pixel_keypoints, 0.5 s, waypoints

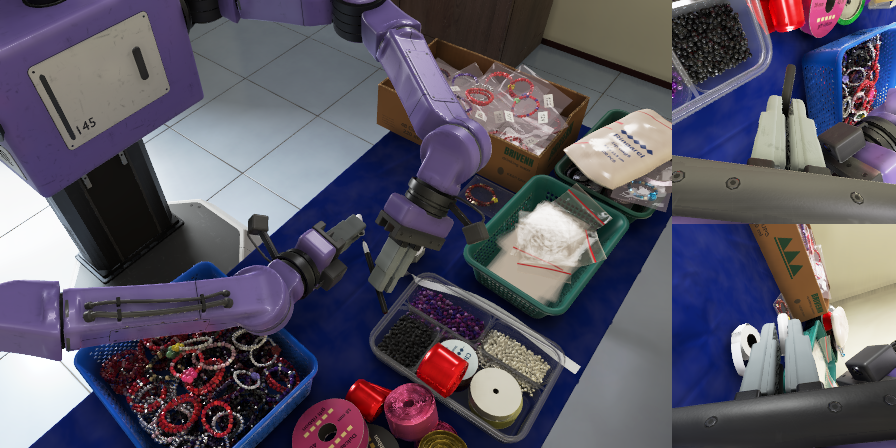R 26 7 829, 60 -44 67, 32 -63 -70, 10. L 68 81 770, -45 86 25, -75 -21 -63, 7. Camera 1316, -2 -64 -77

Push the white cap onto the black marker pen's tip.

R467563500513511496518499504 L583462511538567514548570508
